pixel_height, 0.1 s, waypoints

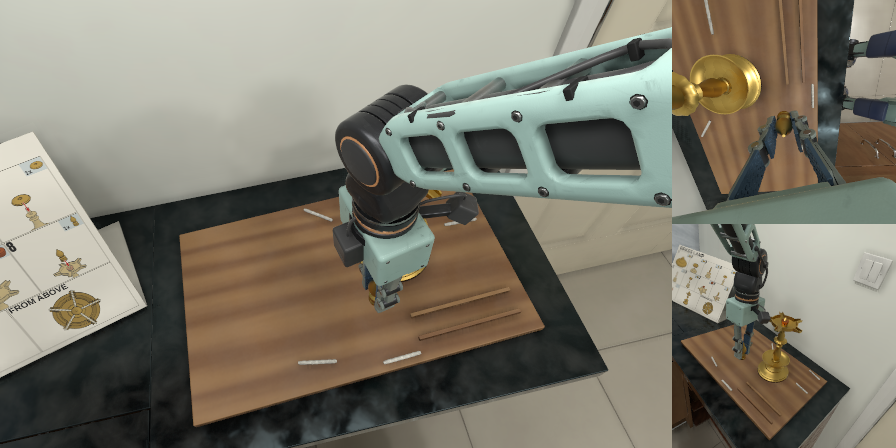R 28 538 250, -1 100 1, 41 2 -91, 24. Base. Camera 657, -4 83 55, 100 5 0

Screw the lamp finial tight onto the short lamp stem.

R382231240500446499487 B500500500
